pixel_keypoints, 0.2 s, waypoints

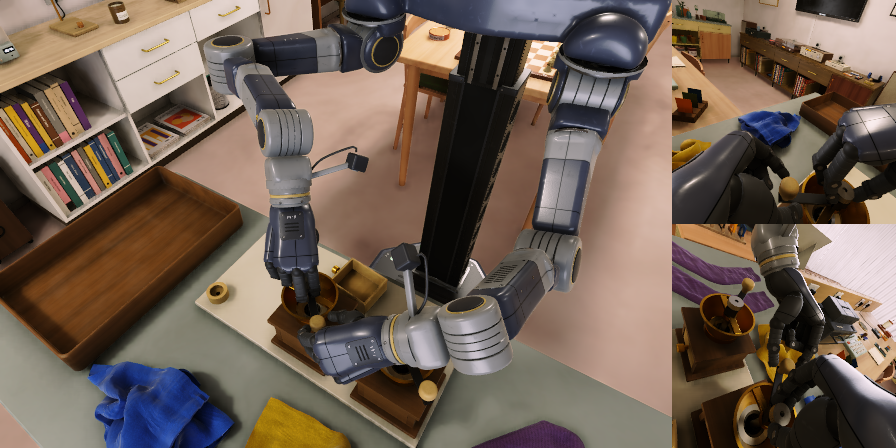R -44 94 656, 3 69 73, 6 73 -69, 17, tips 15 30 124, 24 62 126, 7 63 125, -10 40 59, -21 40 54. L -22 148 607, -33 -1 94, 87 -38 31, 16, tips 15 -25 125, 16 -69 126, 6 -43 74, -10 -40 66, -21 -39 59. Base. Camera 1515, -4 -68 -73

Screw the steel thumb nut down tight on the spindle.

R465511498474578490470594507t502514496i499492497m500492497r500501499l500500499 L514682501494640500475655502t500500500i500501500m500500500r500500500l500499500
